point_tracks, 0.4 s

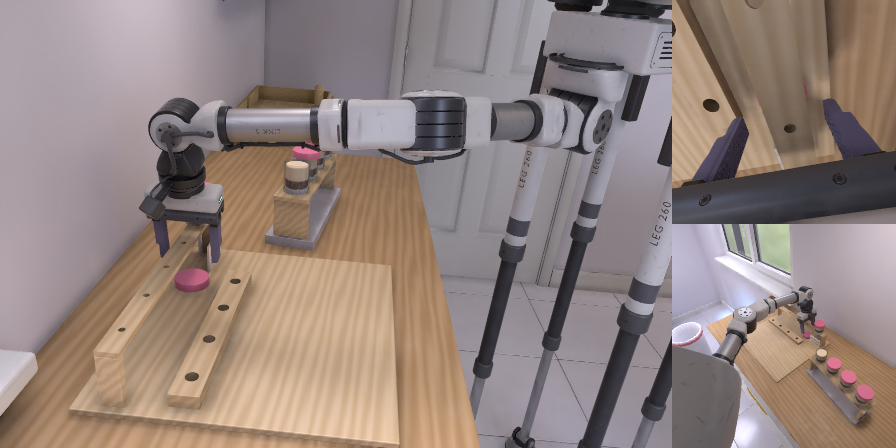R -241 46 924, -6 84 54, -100 -9 3, 74. Base. Camera 515, 7 -91 -42
0: (182.8, 187.3, 0.859)
1: (217.4, 253.1, 0.923)
2: (161.3, 247.9, 0.926)
base: (0.000, 0.000, 0.000)

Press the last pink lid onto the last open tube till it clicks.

0: (185.1, 201.6, 0.872)
1: (218.5, 266.0, 0.935)
2: (163.2, 260.6, 0.938)
